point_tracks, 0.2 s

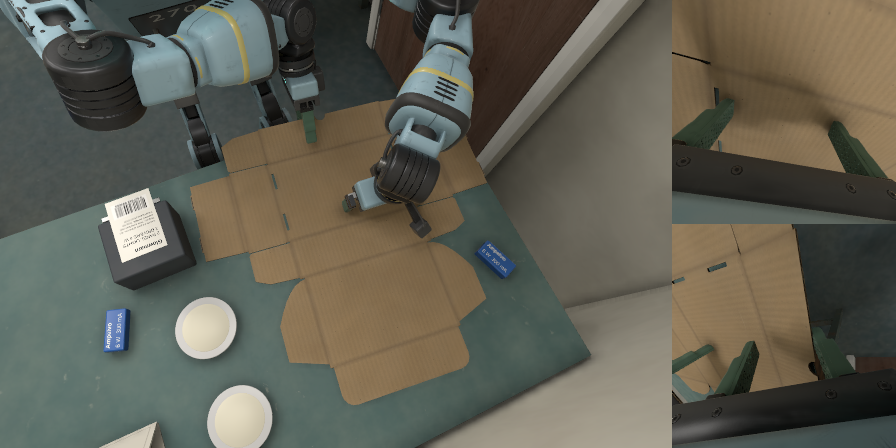R -59 -195 811, 9 68 73, -29 -68 67, 62. L 77 -53 787, -13 9 99, -94 31 -15, 110. Base. Camera 738, 5 -33 -94
0: (295.8, 69.1, 0.724)
1: (310.6, 137.0, 0.784)
2: (300.7, 115.8, 0.839)
10: (391.0, 184.5, 0.669)
11: (343.5, 206.2, 0.777)
12: (404.7, 186.3, 0.797)
base: (0.000, 0.000, 0.000)

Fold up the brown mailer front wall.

0: (297.4, 67.2, 0.702)
1: (312.8, 137.3, 0.761)
2: (302.7, 116.5, 0.816)
10: (388.7, 188.9, 0.684)
11: (342.2, 208.4, 0.793)
12: (402.9, 189.8, 0.812)
